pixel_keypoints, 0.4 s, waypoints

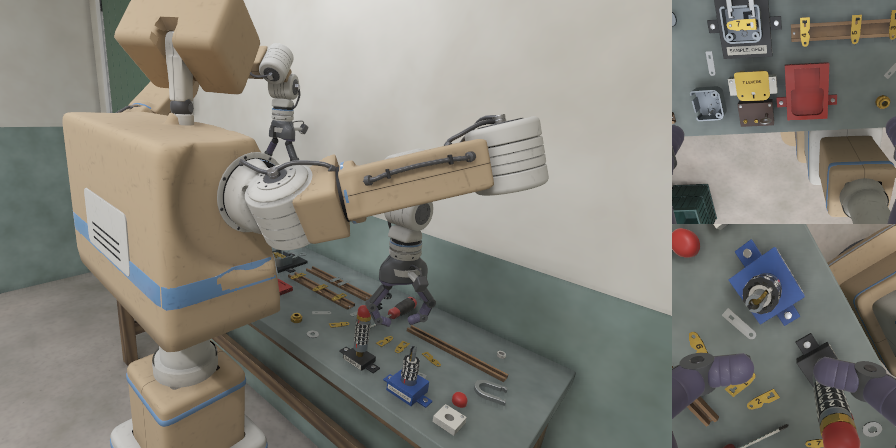R 124 199 797, -2 96 29, -98 3 -19, 34, tips 0 -26 130, 0 25 131. L -156 -143 1148, -8 94 32, 71 28 -65, 126, tips 0 75 146, 0 -74 147. Base. Camera 569, 7 -95 -32

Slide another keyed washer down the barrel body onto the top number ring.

R508528610517604607493605608t500500500i500499500 L446359502461431502429416502 B500500500
